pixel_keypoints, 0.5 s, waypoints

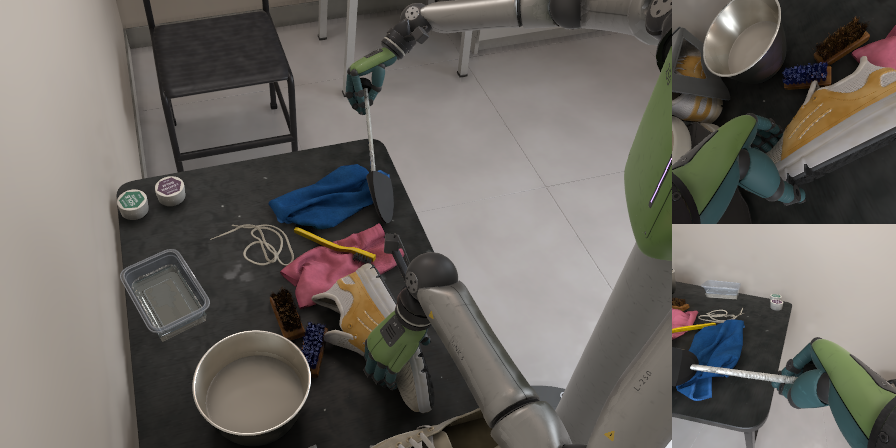R 60 -254 1597, -8 95 29, -98 -2 -19, 0, tips 13 47 122, 22 47 124, 4 49 126, -13 47 122, -27 49 109. L 108 214 1197, 34 46 82, 83 -55 -3, 71, tips 14 -3 126, 21 -91 126, 4 -87 127, -13 -85 123, -28 -85 109. Camera 1101, 0 -67 -75

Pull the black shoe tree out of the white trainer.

R528255515528336517520336517t504510496i498492497m501494497r500500500l499500500 L543654500583673501545710500t503479501i500521499m500513498r500504500l500500500
